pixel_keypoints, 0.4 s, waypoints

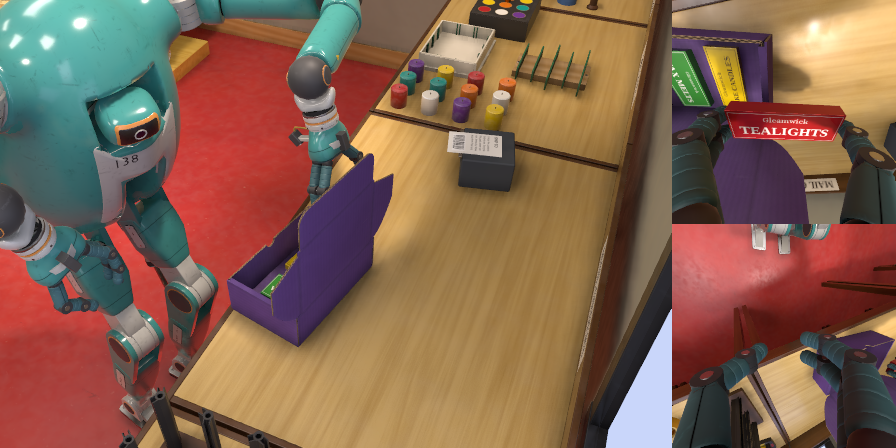R -371 102 1056, 30 51 80, 49 -81 33, 36, tips 0 -27 145, 12 26 147, -12 26 146. L 16 -55 1242, 26 81 53, 57 -57 59, 117, tips 0 69 146, 12 -65 147, -12 -65 147. Base. Camera 933, -1 -73 -68

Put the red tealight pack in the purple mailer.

R217542500254619499277572501t500500500i500500500m500500500 L446436433487493434445554437t500492502i500507502m500508502 B500500500
